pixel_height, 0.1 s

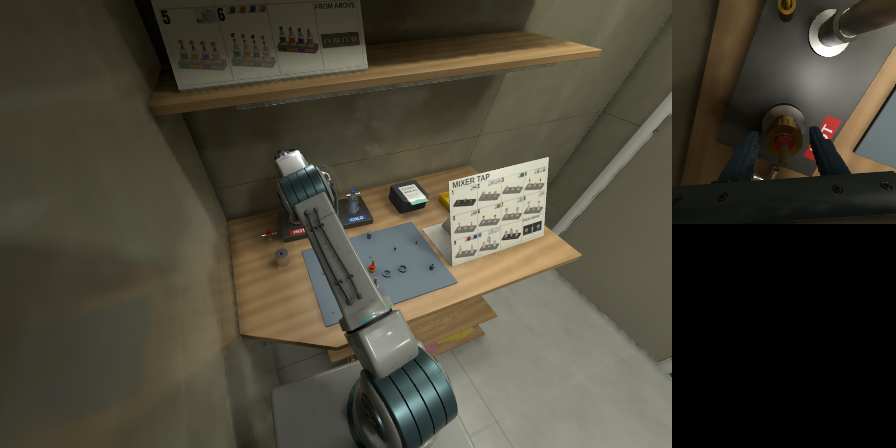R -155 690 732, 0 100 0, 72 0 -69, 54. Base. Head -17 46. Camera 772, 0 72 70, 100 0 0

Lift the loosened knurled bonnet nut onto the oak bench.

R294211082500559500500 B500500500
